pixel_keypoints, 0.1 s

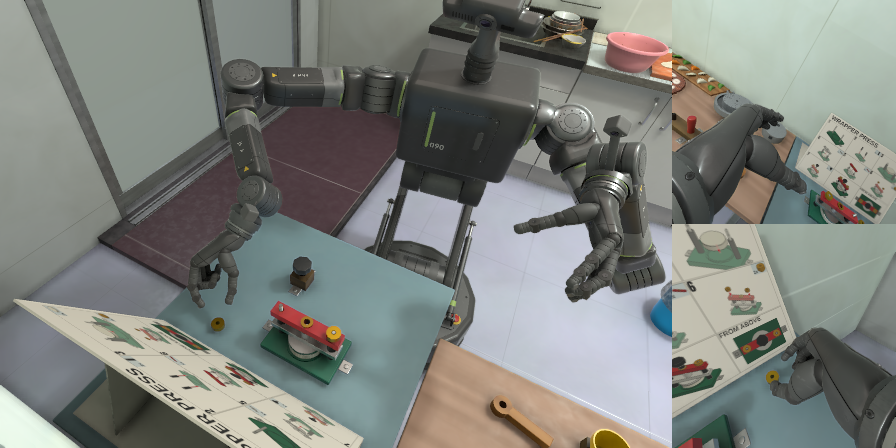R -238 149 787, 7 99 8, -98 9 -16, 22, tips 15 21 124, 15 73 125, 7 44 74, -10 40 66, -21 39 60. L 304 43 576, -90 44 6, -26 -63 73, 96, tips 15 12 123, 21 -106 124, 4 -106 125, -13 -107 122, -28 -104 102. Camera 1515, 6 -71 -71

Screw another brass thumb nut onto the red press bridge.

R373527504392614504367619503t500500500i500500500m500500500r500500499l500500500 L786489500
